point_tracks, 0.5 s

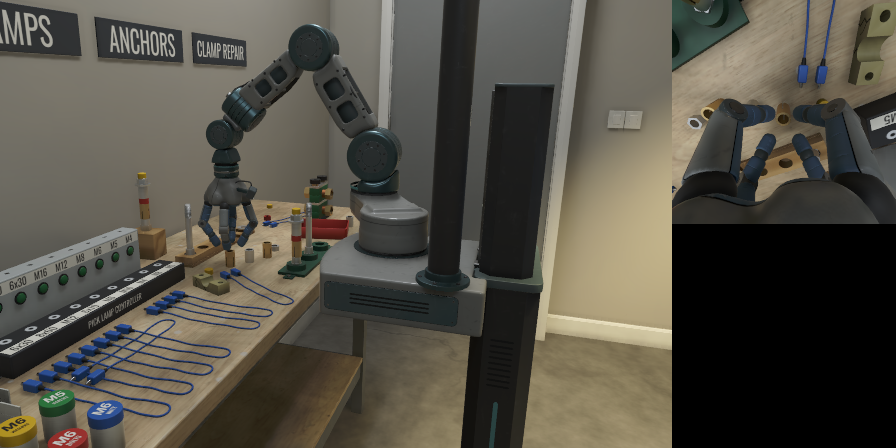R -265 39 1333, -2 97 26, -100 -1 -3, 40, tips 0 -29 158, 29 0 157, 0 30 157, -30 0 157. Base. Camera 452, 1 -97 -26
0: (226.3, 191.4, 1.302)
1: (240.2, 238.9, 1.334)
2: (215.9, 238.7, 1.332)
3: (0.000, -0.029, 0.158)
4: (0.029, 0.000, 0.157)
5: (0.000, 0.030, 0.157)
6: (-0.030, 0.000, 0.157)
base: (0.000, 0.000, 0.000)

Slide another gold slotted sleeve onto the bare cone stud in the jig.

0: (227.1, 204.5, 1.311)
1: (240.9, 251.4, 1.343)
2: (216.8, 251.3, 1.341)
4: (0.030, 0.000, 0.157)
5: (0.000, 0.031, 0.158)
6: (-0.031, 0.000, 0.157)
